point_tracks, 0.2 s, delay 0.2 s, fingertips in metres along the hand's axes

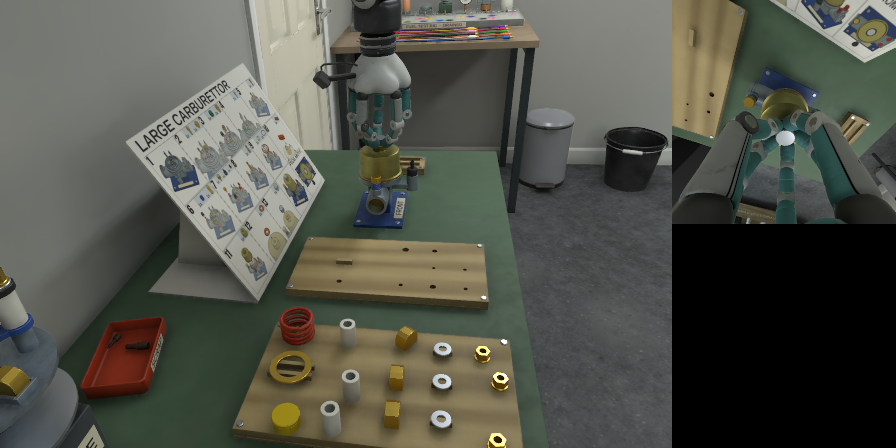R 79 -153 911, 7 86 51, 64 -43 63, 17, tips 0 -16 145, 15 -9 146, 15 10 146, -5 15 145, -14 -2 145. Base. Camera 492, -7 -85 -51
0: (377.6, 69.5, 0.850)
1: (373.3, 140.7, 0.900)
2: (385.4, 134.1, 0.923)
3 thumb: (0.000, -0.016, 0.145)
4 index: (0.015, -0.009, 0.146)
5 middle: (0.015, 0.010, 0.146)
6 ring: (-0.005, 0.015, 0.145)
7 little: (-0.014, -0.002, 0.145)
base: (0.000, 0.000, 0.000)

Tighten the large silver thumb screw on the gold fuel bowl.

0: (376.8, 68.5, 0.850)
1: (375.8, 138.1, 0.905)
2: (382.3, 134.4, 0.918)
3 thumb: (0.001, -0.011, 0.142)
4 index: (0.008, -0.005, 0.142)
5 middle: (0.008, 0.005, 0.142)
6 ring: (-0.003, 0.008, 0.141)
7 little: (-0.006, -0.003, 0.141)
